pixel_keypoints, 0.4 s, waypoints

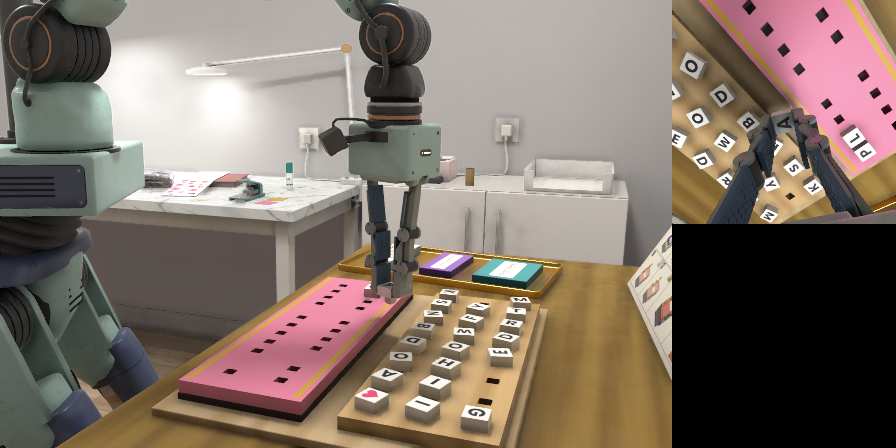R 67 63 812, 0 98 20, -69 -14 71, 22. Base. Camera 307, 0 -98 -20

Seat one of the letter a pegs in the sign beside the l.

R533424582543563591520558569
